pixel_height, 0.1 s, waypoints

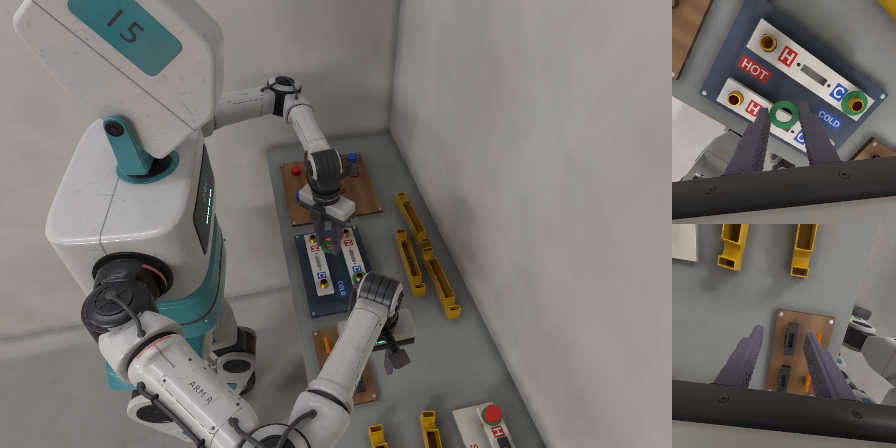R 59 883 434, 0 100 0, -98 0 -22, 53. L -32 907 783, 0 100 1, 81 0 -58, 37. Base. Camera 991, -1 73 68, 100 2 0

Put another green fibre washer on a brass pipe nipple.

R371369108500501500500 L325261080499501500490 B500500500
